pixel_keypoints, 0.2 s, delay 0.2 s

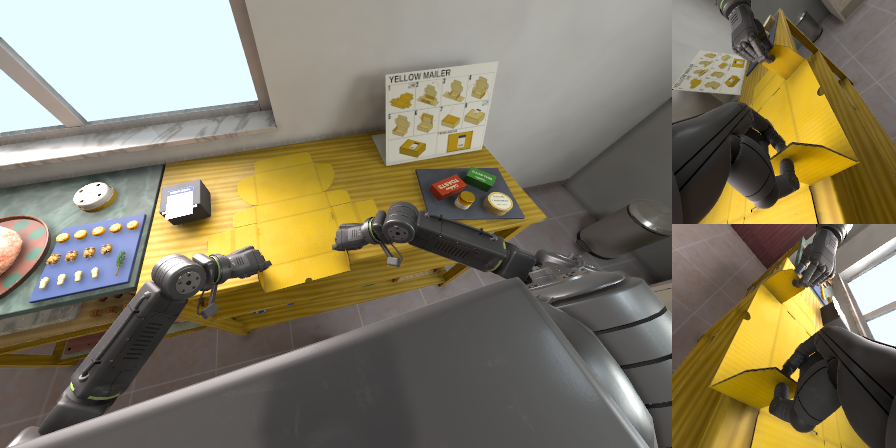R 24 70 628, -11 36 93, -99 -2 -10, 0, tips 14 30 90, 16 44 92, 5 38 53, -8 35 47, -19 35 43. L -202 122 596, -1 33 94, -88 45 -17, 0, tips 14 -30 90, 16 -44 92, 5 -38 52, -8 -35 47, -18 -35 43. Base. Head -17 58. Camera 631, 0 -53 -85

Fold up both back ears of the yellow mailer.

R515515501513536502502535500t500488501i499514499m500500502r500500501l500500502 L406555500418572498429562502t500512501i498486500m500501505r500502502l500500501 B500500500 E499499
